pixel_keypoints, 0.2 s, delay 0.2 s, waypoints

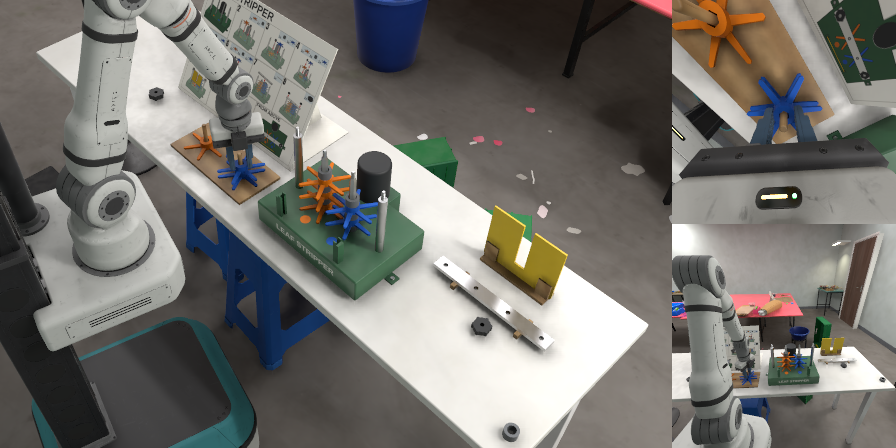R -213 -138 1722, -1 66 75, 97 -17 16, 27. Base. Camera 1252, 1 -66 -75

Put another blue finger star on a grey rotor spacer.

R397307467394373469411370468 B500500500
